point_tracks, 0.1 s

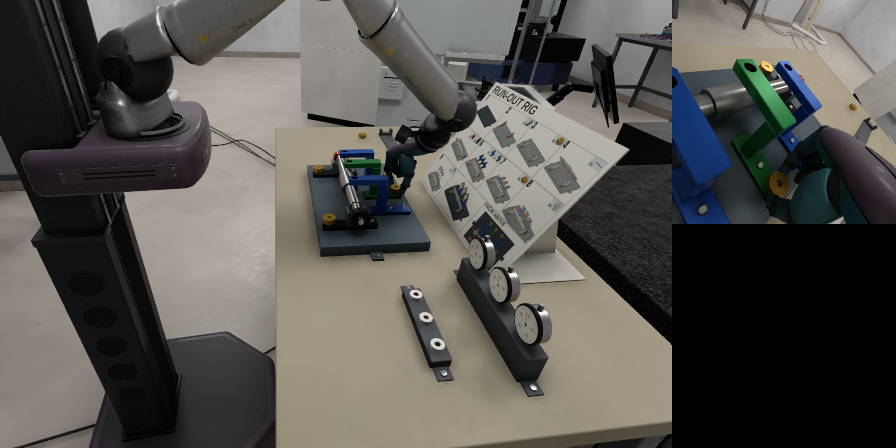R 145 -90 912, -4 84 54, -54 -47 70, 11, tips 16 29 124, 15 66 125, 7 44 77, -10 41 68, -21 39 62. Base. Camera 1331, 4 -84 -55
0: (403.0, 136.7, 0.847)
1: (400.5, 187.9, 0.902)
2: (392.0, 182.6, 0.923)
3: (0.016, 0.029, 0.124)
4: (0.015, 0.066, 0.125)
5: (0.007, 0.044, 0.077)
6: (-0.010, 0.041, 0.068)
7: (-0.021, 0.039, 0.062)
base: (0.000, 0.000, 0.000)

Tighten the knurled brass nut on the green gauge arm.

0: (402.8, 136.5, 0.847)
1: (401.3, 188.4, 0.899)
2: (391.1, 182.0, 0.925)
3: (0.015, 0.024, 0.124)
4: (0.015, 0.071, 0.125)
6: (-0.010, 0.041, 0.067)
